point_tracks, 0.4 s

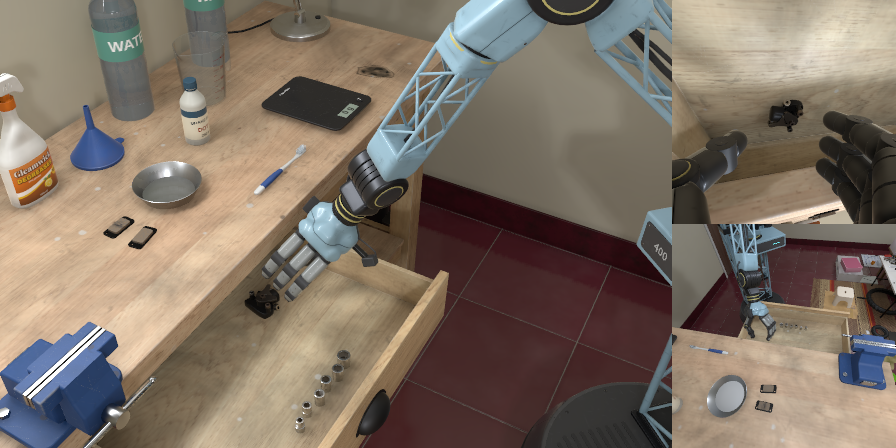R -77 87 1441, -54 60 60, -46 39 -80, 80, tips 0 -53 176, 30 51 178, 0 50 178, -30 50 178. Camera 1823, 0 -77 -64
0: (327.8, 231.2, 1.369)
1: (307.4, 257.1, 1.481)
2: (281.2, 279.9, 1.401)
3: (0.000, -0.053, 0.176)
4: (0.030, 0.051, 0.178)
5: (0.000, 0.050, 0.178)
6: (-0.030, 0.050, 0.178)

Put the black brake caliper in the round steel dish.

0: (324.3, 231.8, 1.375)
1: (304.7, 257.1, 1.487)
2: (279.1, 281.0, 1.408)
4: (0.030, 0.051, 0.179)
